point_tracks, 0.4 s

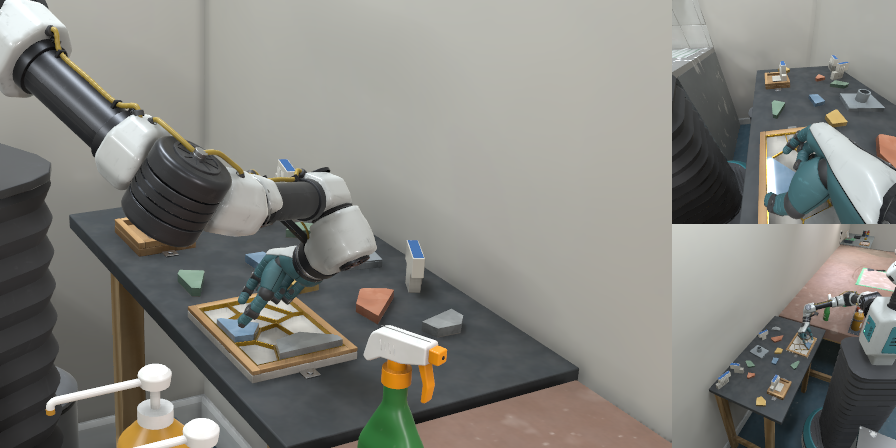R -131 120 1623, -63 74 23, -8 -36 93, 39, tips 15 9 124, 15 84 126, 6 44 72, -10 40 63, -22 40 56. Camera 764, 4 -93 -36
0: (295.7, 244.7, 1.595)
1: (244.5, 314.8, 1.596)
2: (244.3, 297.3, 1.651)
3: (0.015, 0.009, 0.124)
4: (0.015, 0.084, 0.126)
5: (0.006, 0.044, 0.072)
6: (-0.010, 0.040, 0.063)
7: (-0.022, 0.040, 0.056)

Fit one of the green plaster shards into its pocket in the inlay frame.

0: (295.9, 242.8, 1.595)
1: (244.4, 312.6, 1.595)
2: (244.3, 295.4, 1.650)
3: (0.015, 0.010, 0.124)
5: (0.006, 0.044, 0.073)
6: (-0.010, 0.040, 0.066)
7: (-0.022, 0.039, 0.059)
